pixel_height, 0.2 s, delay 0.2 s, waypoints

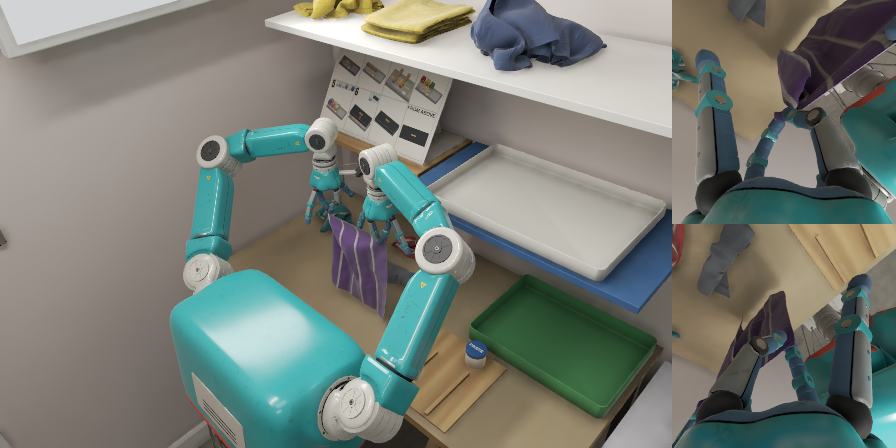R 42 831 1059, 0 100 -1, -73 -1 -68, 0, tips 0 -5 125, 82 0 119, 0 7 128, -76 0 122. L -88 828 1201, 0 100 -1, 68 0 -73, 0, tips 0 6 122, 83 0 119, 0 -7 121, -75 0 122. Base. Camera 1153, -5 59 80, 100 8 0

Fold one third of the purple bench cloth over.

R381235330t500522485i503500498m500466477r499500500 L329212312488487501500t500485490i502500498m500519487r500500500 B500500500
